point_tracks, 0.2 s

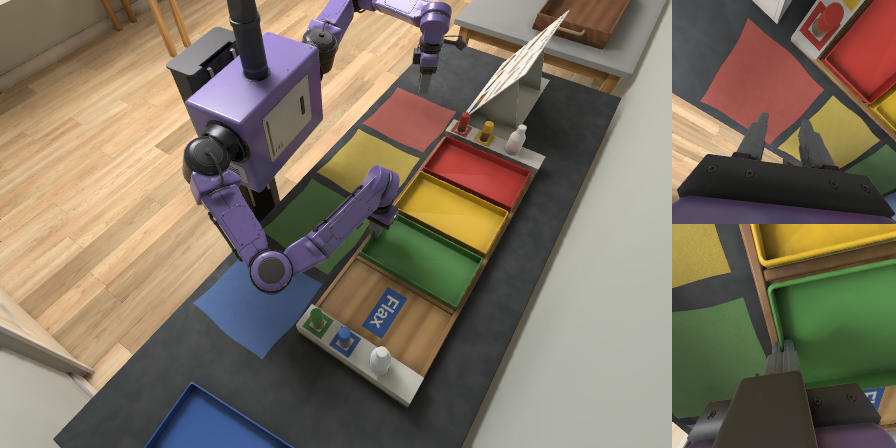R 115 21 1142, 3 57 82, 82 46 -34, 3. L 278 -443 1268, 2 56 83, -12 82 -56, 44. Base. Camera 1800, -3 -56 -83
0: (377.7, 205.0, 1.043)
1: (371.7, 228.4, 1.146)
2: (378.7, 232.2, 1.138)
10: (429.1, 48.4, 1.169)
11: (422.6, 89.7, 1.250)
12: (422.5, 77.1, 1.285)
base: (0.000, 0.000, 0.000)

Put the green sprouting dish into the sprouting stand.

0: (377.4, 205.1, 1.043)
1: (371.9, 228.8, 1.146)
2: (378.0, 232.1, 1.139)
